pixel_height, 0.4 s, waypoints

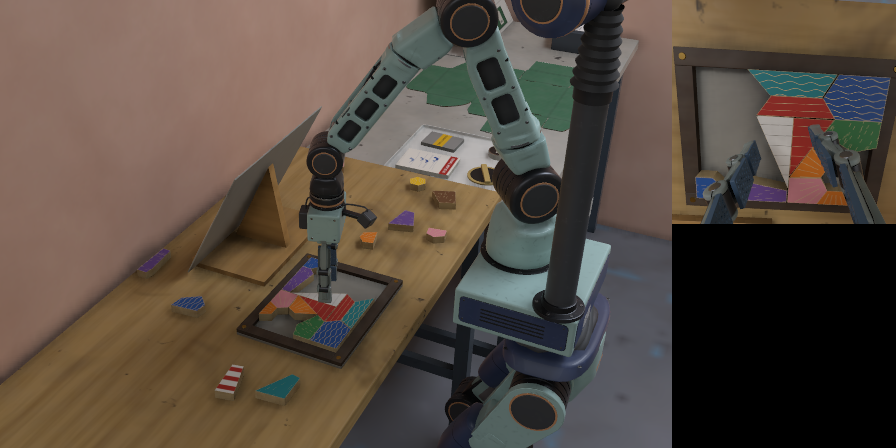R -25 1017 1389, -1 100 0, -14 0 -99, 60. Base. Camera 1086, 0 54 84, 100 1 0

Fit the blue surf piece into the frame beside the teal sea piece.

R286280082500563500511 B500500500
